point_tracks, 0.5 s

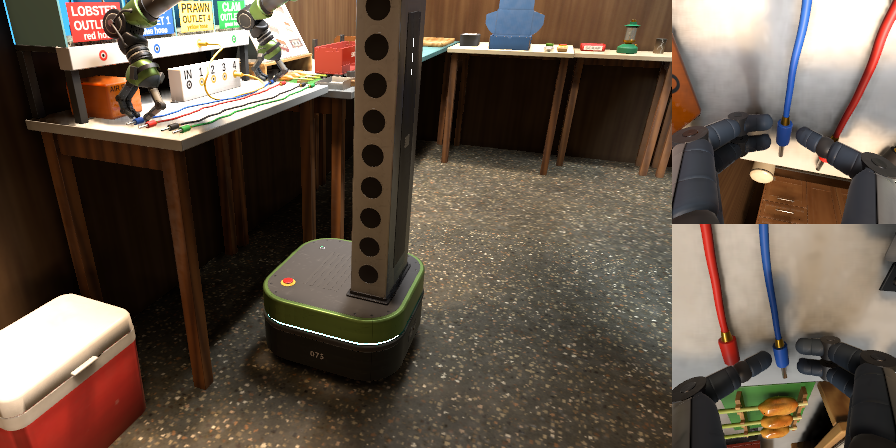R -251 -542 1880, -7 79 61, -97 -20 14, 23, tips 0 -21 129, 12 20 130, -12 20 130. L -514 -273 1300, -17 95 26, 93 25 -28, 23, tips 0 20 130, 12 -19 130, -12 -20 130. Base. Camera 1108, 1 -91 -42
0: (268.4, 48.3, 1.806)
1: (274.4, 80.9, 1.876)
2: (263.5, 79.1, 1.883)
3: (0.000, -0.021, 0.129)
4: (0.012, 0.020, 0.130)
5: (-0.012, 0.020, 0.130)
10: (142.4, 71.9, 1.268)
11: (145.8, 120.5, 1.294)
12: (132.5, 117.4, 1.306)
13: (0.000, 0.020, 0.130)
14: (0.012, -0.019, 0.130)
15: (-0.012, -0.020, 0.130)
base: (0.000, 0.000, 0.000)

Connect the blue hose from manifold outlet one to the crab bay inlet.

0: (268.6, 52.4, 1.812)
1: (274.5, 84.8, 1.882)
2: (263.7, 83.1, 1.888)
4: (0.012, 0.020, 0.131)
10: (143.2, 75.8, 1.273)
11: (146.6, 124.2, 1.299)
12: (133.2, 121.1, 1.311)
13: (0.000, 0.021, 0.130)
